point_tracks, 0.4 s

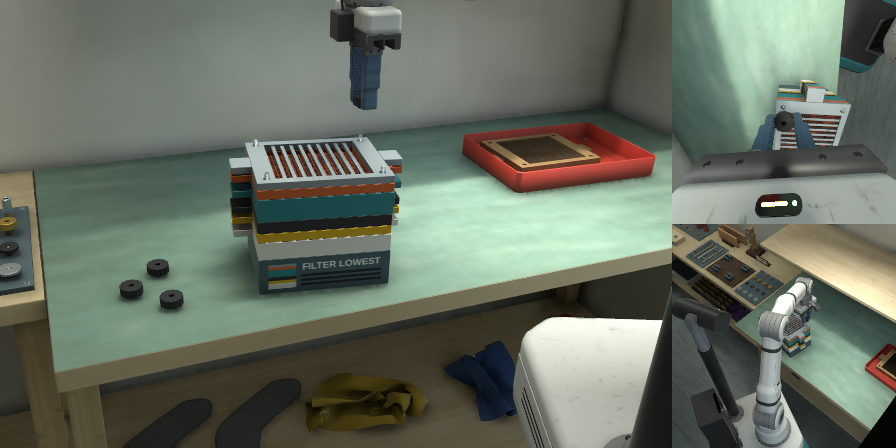R 37 -170 979, -3 90 44, 36 42 -84, 26. Camera 1302, 3 -89 -45
0: (366.6, 2.8, 0.927)
1: (356.1, 90.8, 0.999)
2: (369.6, 100.3, 0.960)

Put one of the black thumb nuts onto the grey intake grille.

0: (364.3, 24.3, 0.939)
1: (355.4, 110.9, 1.007)
2: (365.8, 118.8, 0.976)
